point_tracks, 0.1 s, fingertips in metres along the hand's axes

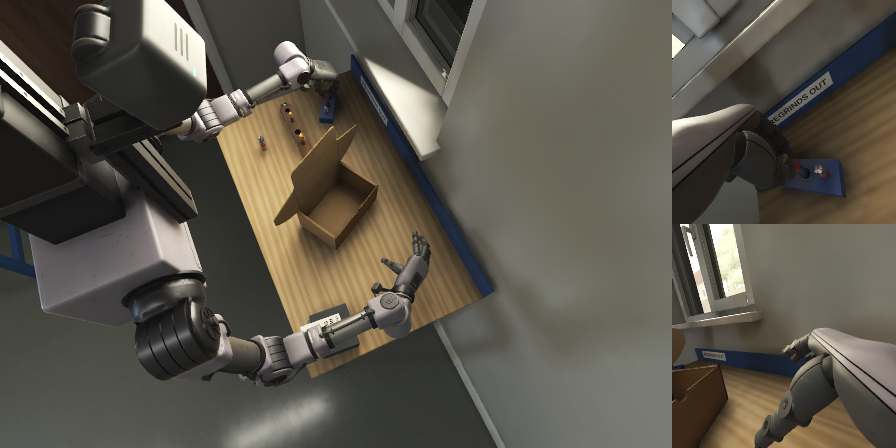R 184 71 1152, -19 -50 84, 78 -60 -18, 96, tips 15 -12 123, 26 105 124, 5 106 125, -16 106 122, -40 102 103. L -29 -445 1380, 4 36 93, -92 39 -11, 7, tips 15 -35 124, 21 -57 125, 5 -57 125, -12 -42 56, -28 -39 51. Base. Camera 2026, -3 -36 -93
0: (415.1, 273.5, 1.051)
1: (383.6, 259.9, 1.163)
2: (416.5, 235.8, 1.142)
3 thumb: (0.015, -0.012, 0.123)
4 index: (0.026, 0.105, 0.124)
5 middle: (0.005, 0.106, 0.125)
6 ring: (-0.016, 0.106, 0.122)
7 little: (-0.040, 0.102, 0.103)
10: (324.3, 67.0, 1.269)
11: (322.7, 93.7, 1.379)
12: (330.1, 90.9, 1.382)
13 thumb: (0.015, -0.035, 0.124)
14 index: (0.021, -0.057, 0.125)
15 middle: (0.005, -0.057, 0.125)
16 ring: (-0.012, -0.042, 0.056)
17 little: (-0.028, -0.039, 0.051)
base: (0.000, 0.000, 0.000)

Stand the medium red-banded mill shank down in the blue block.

0: (415.1, 273.4, 1.051)
1: (383.6, 259.8, 1.163)
2: (416.5, 235.8, 1.142)
10: (324.6, 67.5, 1.272)
11: (324.1, 93.7, 1.382)
12: (329.5, 91.6, 1.385)
13 thumb: (0.017, -0.052, 0.118)
14 index: (0.020, -0.048, 0.122)
15 middle: (0.005, -0.049, 0.122)
16 ring: (-0.012, -0.043, 0.056)
17 little: (-0.027, -0.039, 0.051)
